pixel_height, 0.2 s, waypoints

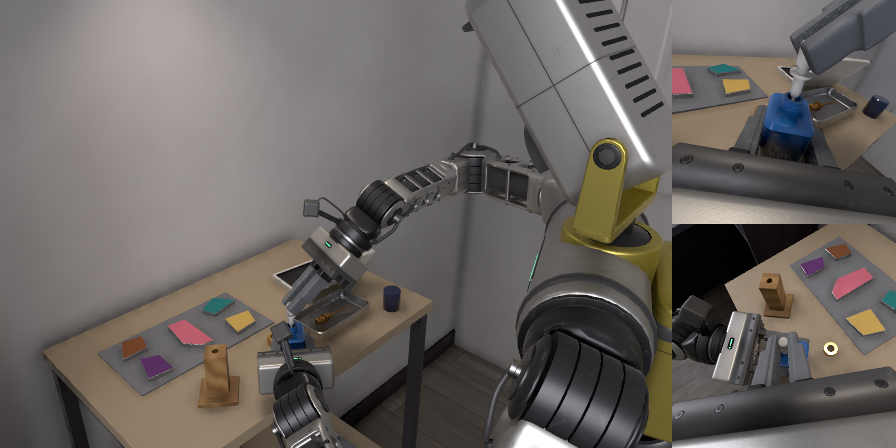R -65 505 767, -66 68 -32, -44 0 90, 11. L -71 585 777, -13 17 98, 99 0 14, 40. Base. Camera 627, 0 43 90, 100 0 0

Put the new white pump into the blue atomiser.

R293310107500500500498 L291339042500500500490
